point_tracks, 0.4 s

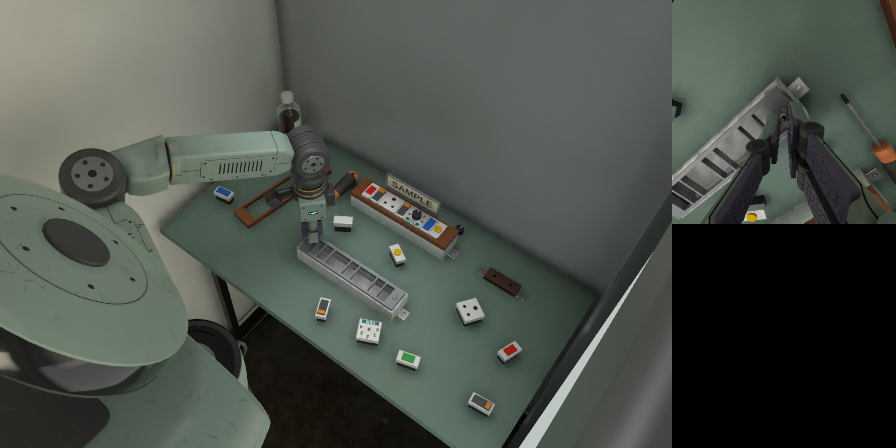R -49 19 1311, 1 60 80, -16 -79 60, 7. Base. Camera 1130, -1 -60 -80
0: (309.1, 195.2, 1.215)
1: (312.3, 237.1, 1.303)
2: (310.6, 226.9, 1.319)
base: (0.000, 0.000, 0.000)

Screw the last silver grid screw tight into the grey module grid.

0: (309.2, 197.5, 1.221)
1: (312.2, 237.8, 1.311)
2: (310.9, 230.2, 1.323)
